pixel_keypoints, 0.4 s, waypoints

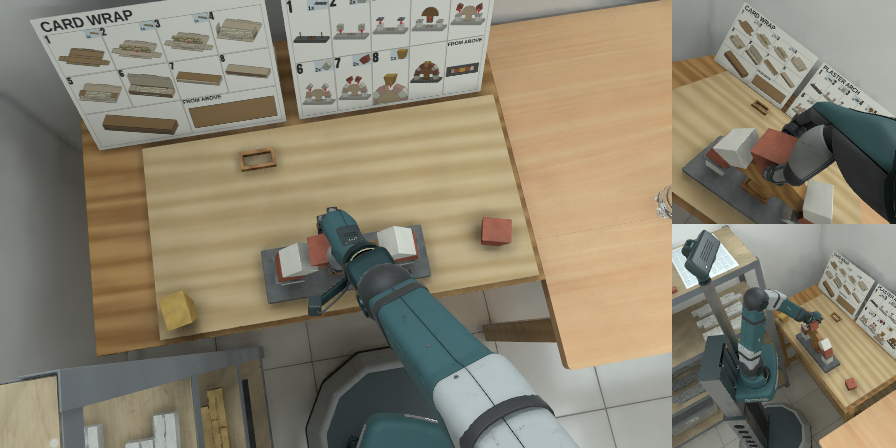R -12 39 863, -18 28 94, -22 -95 23, 45, tips 15 15 124, 21 75 125, 4 74 125. Base. Camera 1087, 1 -22 -98

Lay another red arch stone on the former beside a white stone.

R502506505492557506486515503t501522495i500485497m500492497 B500500500
